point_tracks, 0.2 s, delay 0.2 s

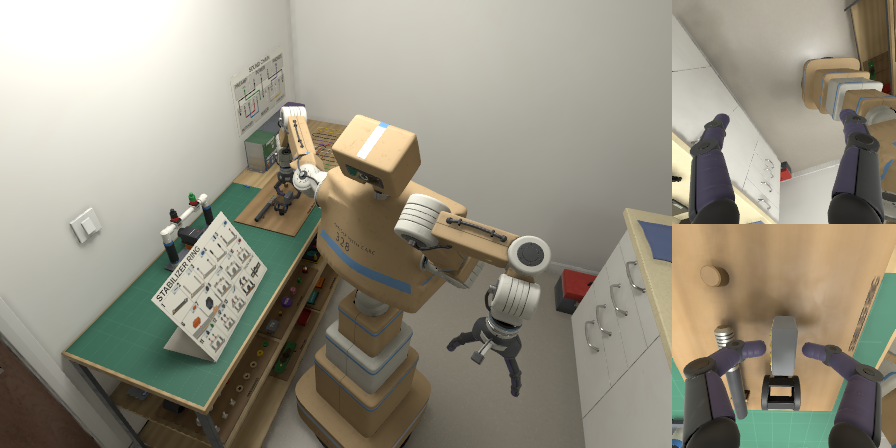R -221 -124 1866, 0 77 64, 94 22 -26, 38, tips 0 -27 130, 0 27 130. L 312 306 848, -1 76 65, -72 -45 52, 126, tips 0 75 146, 0 -74 147. Base. Camera 1164, 1 -76 -65
0: (285.9, 174.9, 1.789)
1: (282.3, 195.3, 1.874)
2: (293.4, 197.8, 1.859)
3: (0.000, -0.027, 0.130)
4: (0.000, 0.027, 0.130)
10: (496.6, 333.9, 0.770)
11: (451.3, 345.6, 0.886)
12: (514.2, 389.5, 0.810)
13: (0.000, 0.075, 0.146)
14: (0.000, -0.074, 0.147)
base: (0.000, 0.000, 0.000)

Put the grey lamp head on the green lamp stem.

0: (286.3, 176.3, 1.794)
1: (282.4, 196.5, 1.878)
2: (293.6, 199.0, 1.864)
10: (496.6, 334.1, 0.770)
11: (451.3, 345.9, 0.886)
12: (514.3, 389.7, 0.810)
